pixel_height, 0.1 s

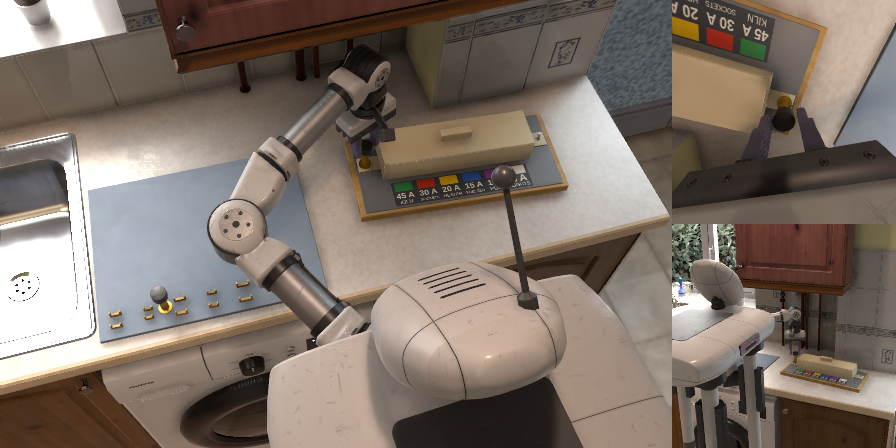R 45 1157 868, 1 100 1, -78 2 -62, 35. Base. Camera 1252, -1 86 51, 100 1 0

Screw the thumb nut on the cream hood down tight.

R364144095499444500508
